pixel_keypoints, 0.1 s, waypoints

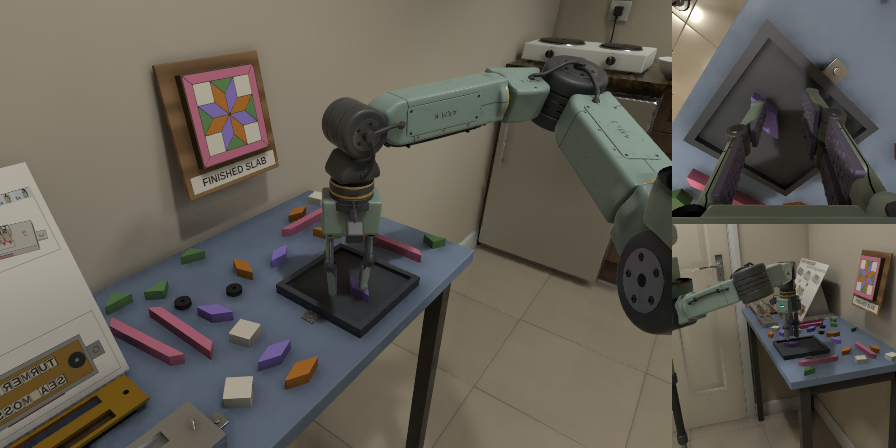R 19 86 737, -2 87 49, -100 0 -4, 36. Base. Camera 486, 2 -88 -48

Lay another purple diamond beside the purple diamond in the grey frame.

R486501436503607436467602446
